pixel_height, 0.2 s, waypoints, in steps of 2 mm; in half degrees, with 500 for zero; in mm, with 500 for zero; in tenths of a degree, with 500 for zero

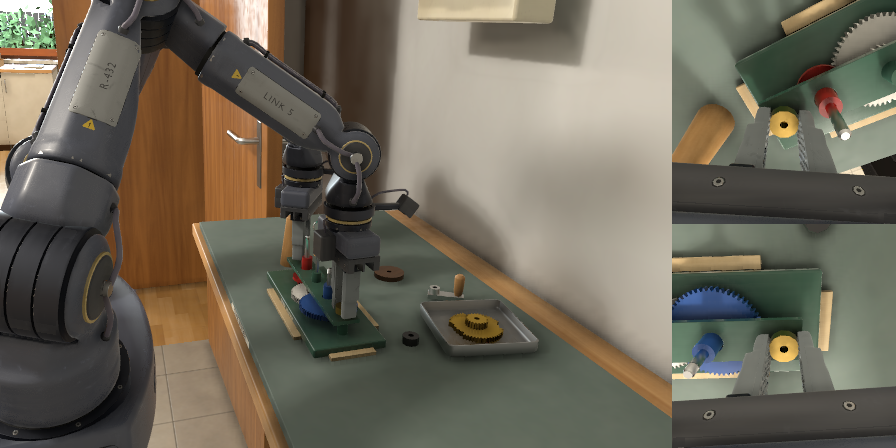R 29 376 752, 0 100 0, 39 0 -92, 22. L -45 375 957, 0 100 0, -19 0 -98, 22. Base. Camera 1330, 2 32 95, 100 -5 0

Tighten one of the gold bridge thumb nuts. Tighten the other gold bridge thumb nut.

R343304477500499500515 L300249477500499500515 B500500500
